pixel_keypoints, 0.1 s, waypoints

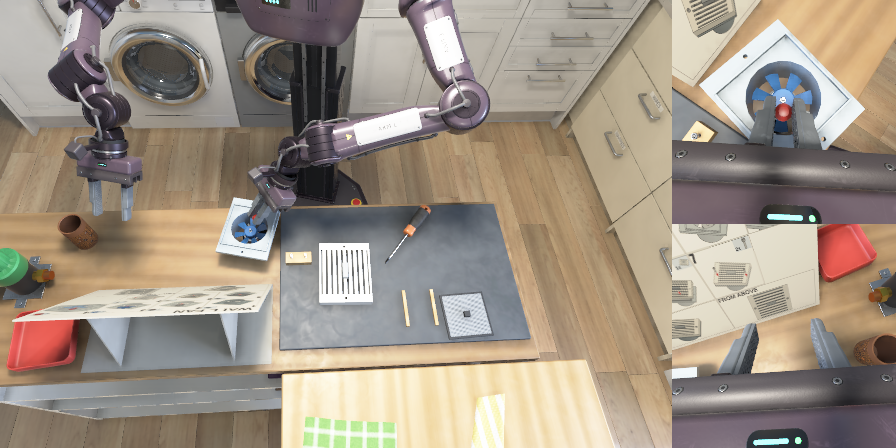R -469 -26 879, -15 92 35, -98 -17 5, 53. L -197 -19 1028, -54 66 52, -54 -75 39, 16. Base. Camera 1000, 4 -49 -87

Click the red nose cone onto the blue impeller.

R274397500293485500260476500 L436445511412492506416501512 B500500500
